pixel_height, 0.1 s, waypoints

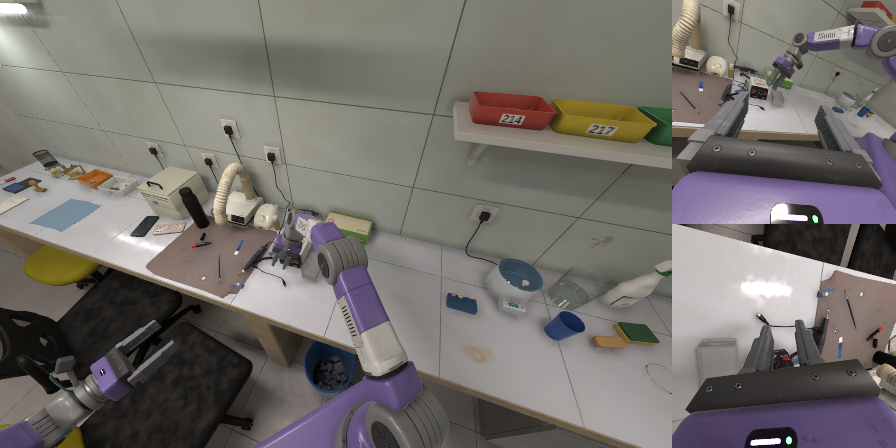R -216 753 541, -43 89 -14, -90 -43 4, 32. L -427 609 218, 58 7 81, 81 -20 -55, 94. Camera 906, 0 71 71, 100 0 0

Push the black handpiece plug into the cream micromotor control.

R278266125508487490500 L161336297
